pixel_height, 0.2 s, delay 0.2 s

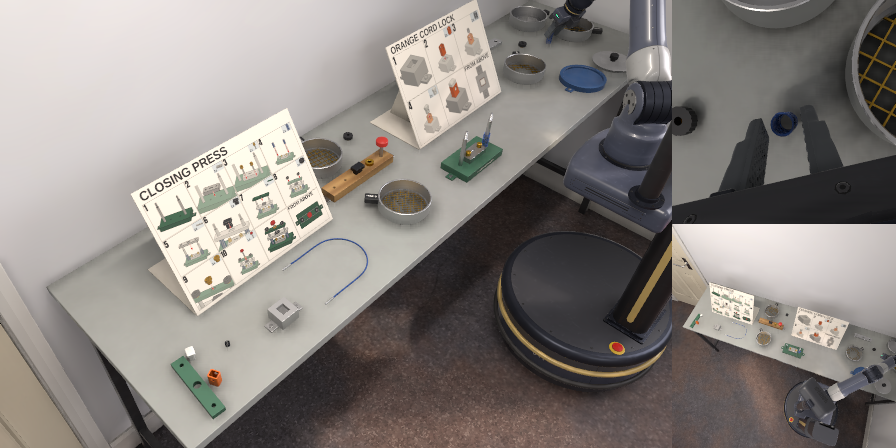R 774 1017 1986, -22 90 38, 87 1 50, 29. Base. Camera 1060, 0 71 71, 100 0 0

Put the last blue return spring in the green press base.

R551032043501500500494 B500500500
